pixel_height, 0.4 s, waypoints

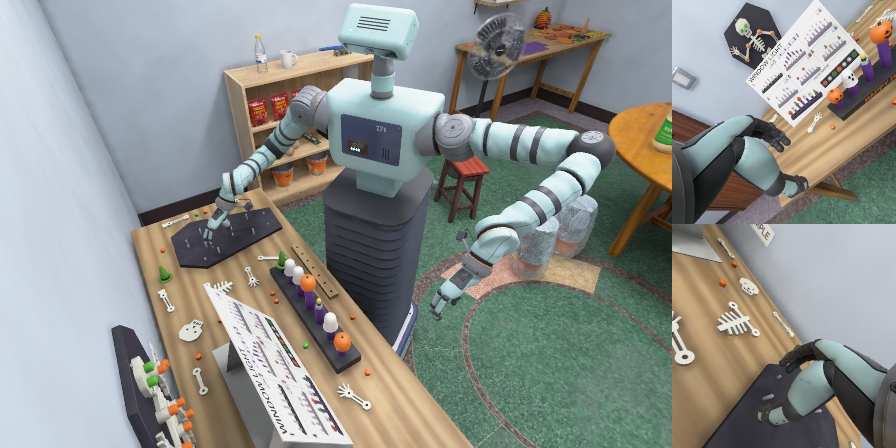R -410 866 945, 1 100 0, -72 1 -69, 58, tips 13 4 104, 20 74 105, 5 74 105. L 240 705 527, 0 100 0, 80 0 60, 45, tips 13 -10 104, 20 -68 106, 5 -68 105. Base. Camera 957, -1 65 76, 100 2 0

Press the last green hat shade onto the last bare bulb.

R220238091500500500501t500500500i500500500m500500500 L445307252500500500501t500500500i500500500m500500500 B498500544
